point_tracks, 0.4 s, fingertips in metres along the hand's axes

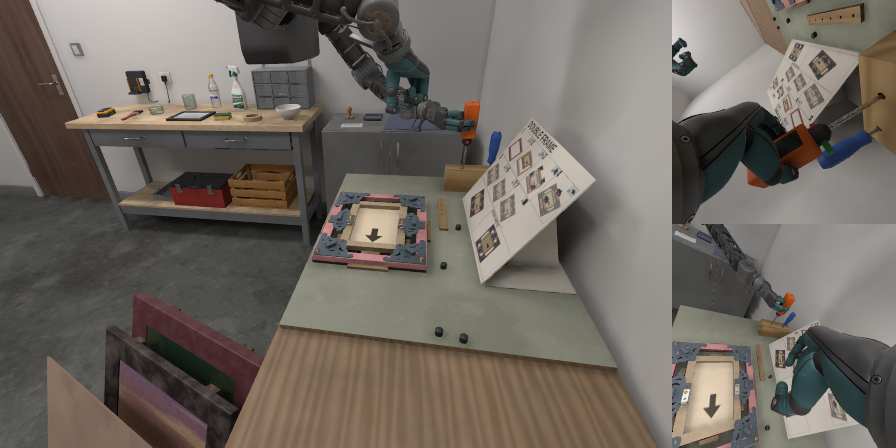R 146 -239 761, 5 85 52, 73 -38 56, 16, tips 17 25 107, 17 69 108, 7 43 74, -10 40 66. L 417 -316 1093, 97 11 -20, 23 -53 82, 36, tips 16 -18 124, 23 -69 125, 6 -69 125, -10 -43 55. Base. Camera 1392, -5 -85 -52
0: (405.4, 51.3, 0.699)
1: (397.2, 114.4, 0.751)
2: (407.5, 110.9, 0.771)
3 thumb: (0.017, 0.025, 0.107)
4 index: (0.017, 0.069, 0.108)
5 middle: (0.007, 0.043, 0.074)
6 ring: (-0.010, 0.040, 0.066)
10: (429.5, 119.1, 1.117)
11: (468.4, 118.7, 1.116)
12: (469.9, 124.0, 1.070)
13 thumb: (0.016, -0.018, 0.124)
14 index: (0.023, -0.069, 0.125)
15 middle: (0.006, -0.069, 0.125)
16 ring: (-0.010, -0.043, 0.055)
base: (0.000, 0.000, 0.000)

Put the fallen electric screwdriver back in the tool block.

0: (405.6, 51.2, 0.699)
1: (397.3, 114.3, 0.751)
2: (407.6, 110.9, 0.771)
4 index: (0.017, 0.069, 0.107)
10: (429.4, 120.7, 1.120)
11: (468.3, 121.0, 1.113)
12: (469.5, 124.9, 1.079)
13 thumb: (0.016, -0.054, 0.113)
14 index: (0.021, -0.051, 0.120)
15 middle: (0.006, -0.054, 0.120)
16 ring: (-0.010, -0.043, 0.056)
